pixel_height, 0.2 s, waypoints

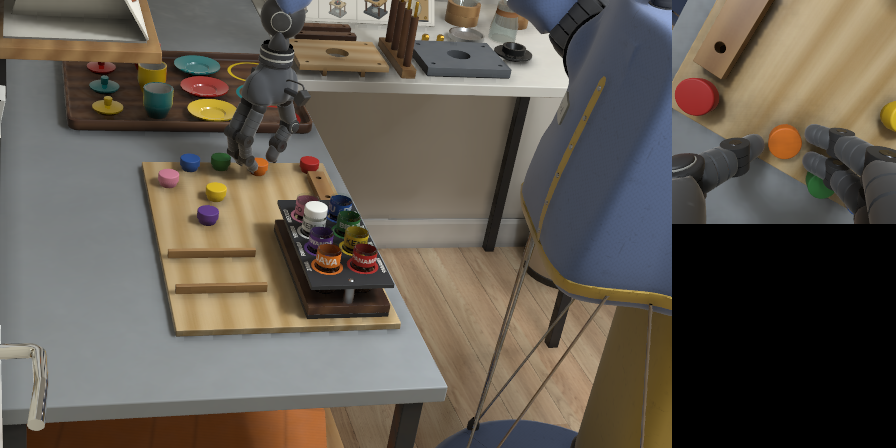R -17 912 1827, -5 100 -4, -70 -7 -71, 39, tips 0 -31 176, 15 30 178, -15 31 178. Base. Camera 960, 7 49 87, 99 -13 0

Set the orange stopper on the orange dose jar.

R259159039500500500492t500503500i500496500m500497500 B500500500
